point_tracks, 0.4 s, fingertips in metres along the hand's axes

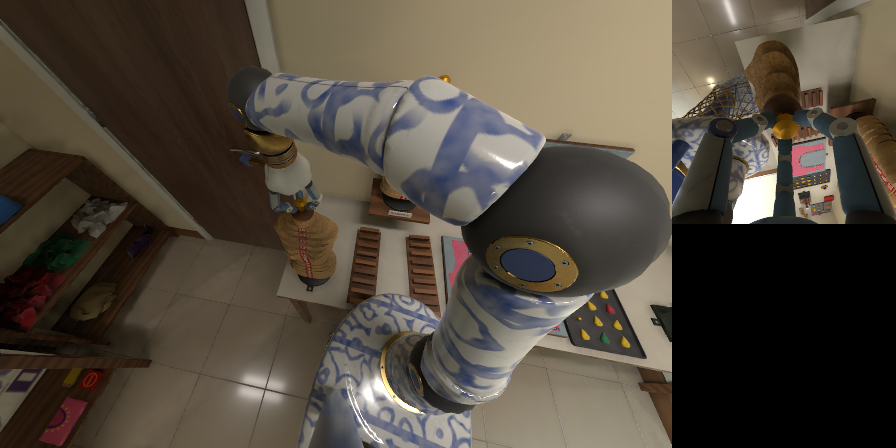R -83 -48 518, 8 46 88, 77 -59 23, 25, tips 0 -19 146, 19 10 146, -17 12 146. Base. Camera 830, 0 -53 -85
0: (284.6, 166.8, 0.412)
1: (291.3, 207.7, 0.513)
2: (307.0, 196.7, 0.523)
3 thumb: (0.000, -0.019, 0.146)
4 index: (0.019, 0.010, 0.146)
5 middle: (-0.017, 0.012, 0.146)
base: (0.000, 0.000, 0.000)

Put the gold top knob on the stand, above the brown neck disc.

0: (283.4, 166.0, 0.413)
1: (293.2, 204.9, 0.516)
2: (305.1, 200.2, 0.519)
3 thumb: (0.000, -0.009, 0.141)
4 index: (0.004, 0.004, 0.139)
5 middle: (-0.007, 0.003, 0.141)
